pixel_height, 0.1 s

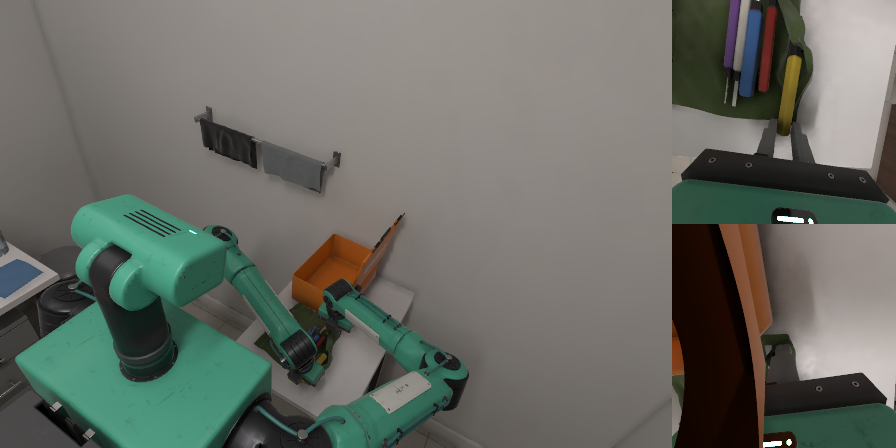R 108 1048 791, 7 99 13, 88 0 -48, 0. L 20 1036 617, 12 97 22, 83 2 -56, 21. Base. Camera 1063, 6 61 79, 99 -10 0

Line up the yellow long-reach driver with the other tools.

R335333004500500500501 L303378027499501500479 B500500500
